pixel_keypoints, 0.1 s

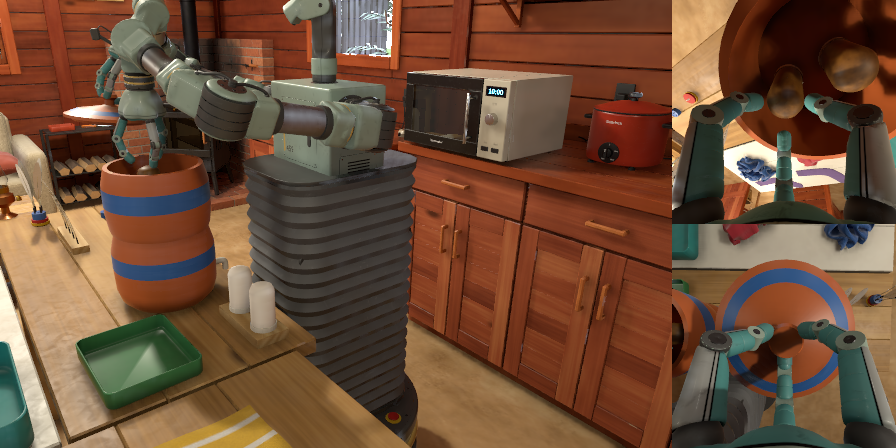R -566 -322 1287, -43 90 -2, -20 -8 98, 28, tips 0 -21 145, 21 13 146, -17 11 145. L -415 -147 1132, -6 90 43, 63 37 -69, 51, tips 0 34 147, 29 -17 147, -29 -16 147. Base. Camera 579, 0 -94 -35

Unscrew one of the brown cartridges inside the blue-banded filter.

R295242500273305505276308494t500524487i458479465m540481466 L306317499306408490317390509t500500500i501500500m499500500 B500500500
